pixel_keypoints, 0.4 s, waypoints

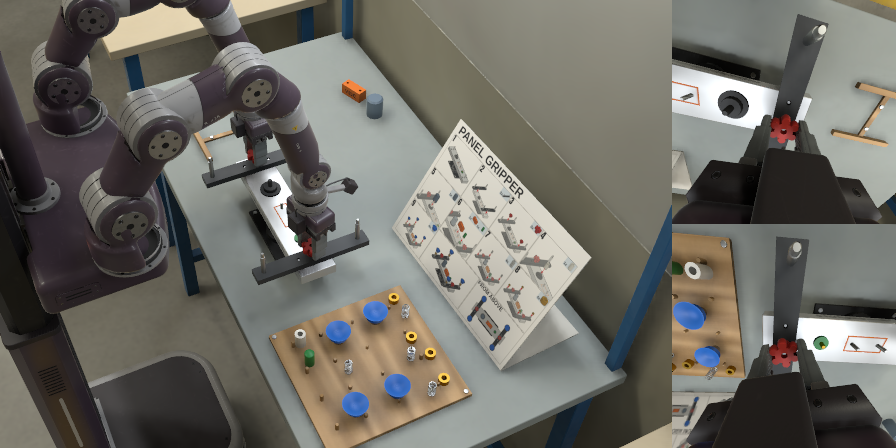R -49 45 1763, 0 67 75, -65 -57 51, 36. L -179 -157 1943, 0 67 75, -49 -65 58, 36. Base. Camera 1448, 0 -67 -74

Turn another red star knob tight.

R474471500486547498464518502 L416333500413381502426408498 B500500500
